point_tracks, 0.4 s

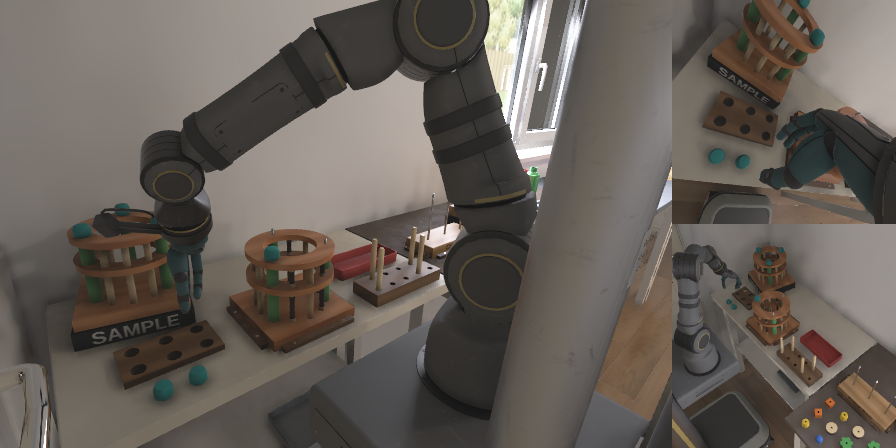R -215 108 538, 1 99 15, -21 -14 97, 42, tips 13 12 105, 21 67 105, 5 66 105. Base. Camera 442, 3 -94 -34
0: (182.1, 215.2, 0.521)
1: (183.7, 304.3, 0.508)
2: (191.3, 289.9, 0.568)
3: (0.013, 0.012, 0.105)
4: (0.021, 0.067, 0.105)
5: (0.005, 0.066, 0.105)
base: (0.000, 0.000, 0.000)

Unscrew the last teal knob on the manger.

0: (217.0, 159.7, 0.520)
1: (188.0, 242.7, 0.520)
2: (226.8, 239.6, 0.567)
3: (0.013, 0.011, 0.105)
